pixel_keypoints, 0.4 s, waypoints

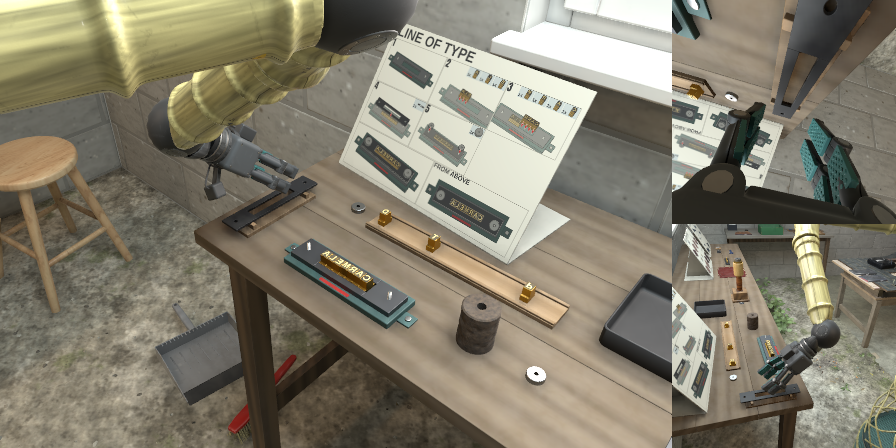R -113 -95 1068, 51 21 84, -73 -42 55, 58. Base. Camera 1416, 0 -79 -61

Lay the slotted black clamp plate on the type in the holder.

R393415515451456515422431514 B500500500
